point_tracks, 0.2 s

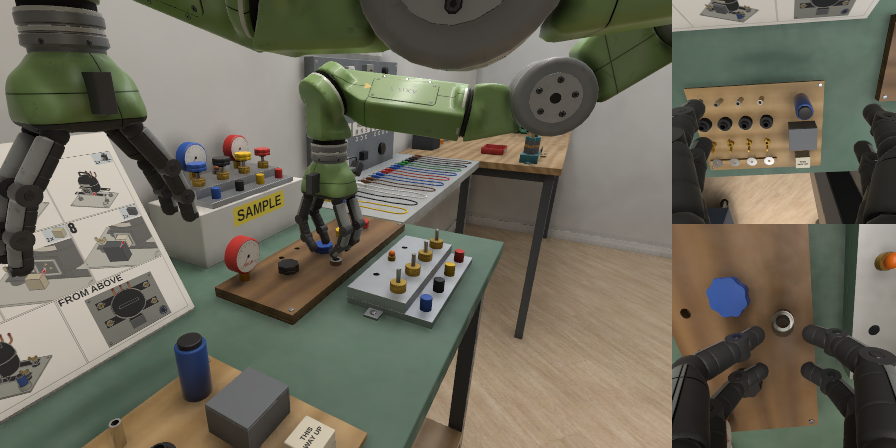R -11 35 690, 0 94 35, 80 21 -56, 30, tips 18 -23 147, 18 23 147, -18 23 147, -18 -23 147. L -213 2 363, 0 94 35, 59 -29 76, 126, tips 18 74 147, 18 -74 147, -18 -74 147, -18 74 147. Base. Camera 323, 0 -94 -35
0: (328.3, 176.4, 0.648)
1: (317.7, 239.1, 0.705)
2: (340.1, 245.9, 0.676)
3: (0.018, -0.023, 0.147)
4: (0.018, 0.023, 0.147)
5: (-0.018, 0.023, 0.147)
6: (-0.018, -0.023, 0.147)
10: (76.2, 89.7, 0.321)
11: (176.7, 205.7, 0.418)
12: (11.5, 252.4, 0.308)
13: (0.018, 0.074, 0.147)
14: (0.018, -0.074, 0.147)
15: (-0.018, -0.074, 0.147)
16: (-0.018, 0.074, 0.147)
base: (0.000, 0.000, 0.000)

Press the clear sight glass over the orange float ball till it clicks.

0: (328.8, 183.8, 0.653)
1: (318.2, 245.5, 0.709)
2: (340.5, 252.6, 0.681)
10: (75.7, 90.2, 0.321)
11: (176.2, 206.0, 0.419)
12: (11.0, 252.7, 0.308)
